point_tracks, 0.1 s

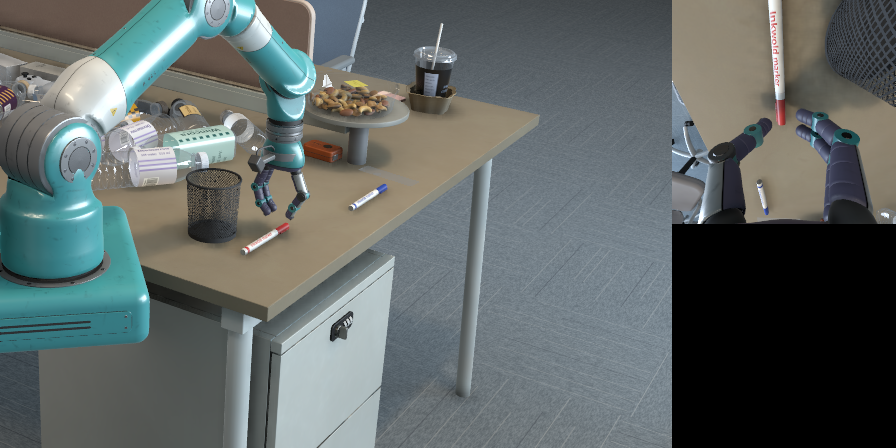R -93 -25 1852, -7 91 40, -88 -25 41, 24, tips 0 -19 122, 10 19 123, -10 19 123. Camera 761, 8 -91 -40
0: (282.8, 139.3, 1.805)
1: (290.3, 211.1, 1.843)
2: (267.6, 204.7, 1.861)
3: (0.000, -0.019, 0.122)
4: (0.010, 0.019, 0.123)
5: (-0.010, 0.019, 0.123)

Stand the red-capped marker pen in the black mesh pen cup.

0: (283.9, 151.3, 1.814)
1: (291.3, 222.5, 1.853)
2: (268.8, 216.0, 1.870)
3: (0.000, -0.020, 0.122)
4: (0.010, 0.018, 0.123)
5: (-0.010, 0.018, 0.123)
